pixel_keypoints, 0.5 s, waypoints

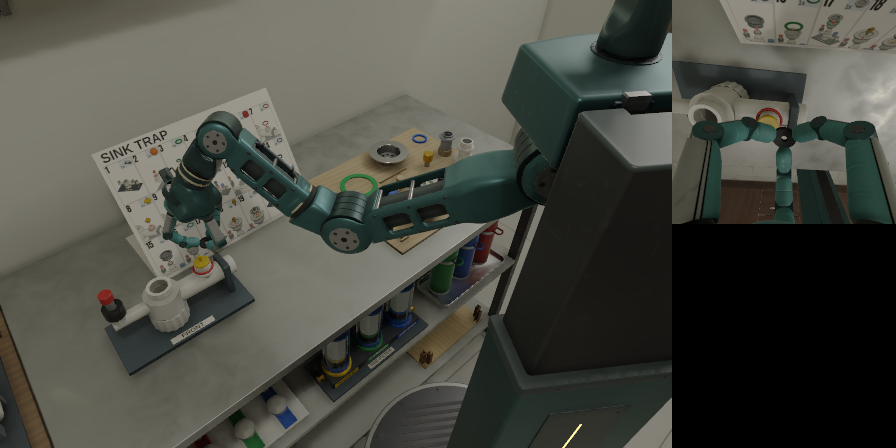R -251 38 906, 3 73 68, 97 -19 17, 21, tips 0 -19 136, 17 10 136, -17 10 136. Base. Camera 783, -2 -73 -68

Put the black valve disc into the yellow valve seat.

R347474490356547492369543490t500503499i495497497m505497497 B500500500
